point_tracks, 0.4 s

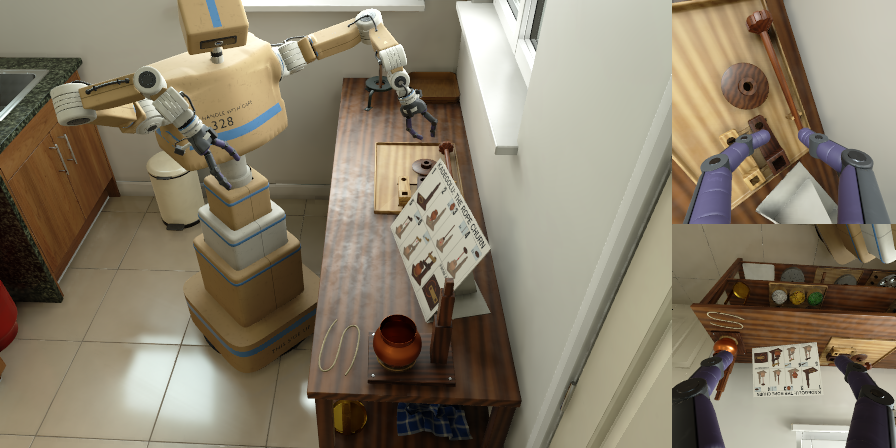R -284 -146 1536, 55 65 53, 5 -66 75, 115, tips 0 -66 146, 0 65 147. L 316 -313 1986, 47 71 52, 80 -10 -59, 30, tips 0 24 146, 0 -23 146. Base. Camera 1273, -3 -76 -65
0: (200.8, 137.3, 1.472)
1: (225.7, 184.4, 1.485)
2: (235.1, 155.3, 1.586)
3: (0.000, -0.066, 0.146)
4: (0.000, 0.065, 0.147)
10: (411.4, 106.0, 1.924)
11: (431.6, 132.6, 1.972)
12: (418.7, 135.3, 2.001)
13: (0.000, 0.024, 0.146)
14: (0.000, -0.023, 0.146)
base: (0.000, 0.000, 0.000)

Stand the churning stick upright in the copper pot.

0: (200.8, 137.1, 1.472)
1: (225.8, 184.3, 1.485)
2: (235.2, 155.2, 1.587)
4: (0.000, 0.066, 0.147)
10: (425.5, 118.0, 2.006)
11: (445.1, 141.7, 2.059)
12: (432.0, 146.3, 2.081)
